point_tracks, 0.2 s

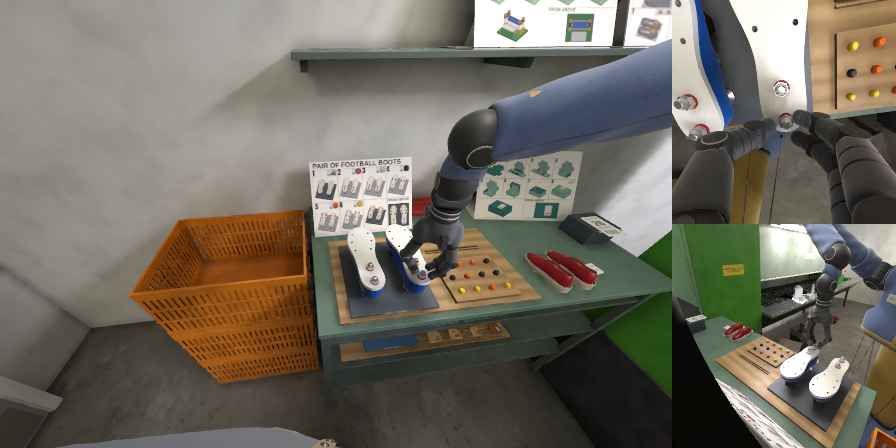R 237 120 606, 0 77 63, 100 5 -6, 19, tips 0 -22 177, 15 20 178, -15 20 178. Base. Camera 639, 0 -77 -64
0: (434.9, 234.7, 0.530)
1: (415.2, 267.1, 0.607)
2: (430.1, 267.9, 0.604)
3: (0.000, -0.022, 0.177)
4: (0.015, 0.020, 0.178)
5: (-0.015, 0.020, 0.178)
base: (0.000, 0.000, 0.000)

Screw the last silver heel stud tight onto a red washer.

0: (435.0, 235.2, 0.530)
1: (416.6, 270.0, 0.600)
2: (428.6, 266.0, 0.611)
3: (0.000, -0.022, 0.176)
4: (0.015, 0.019, 0.178)
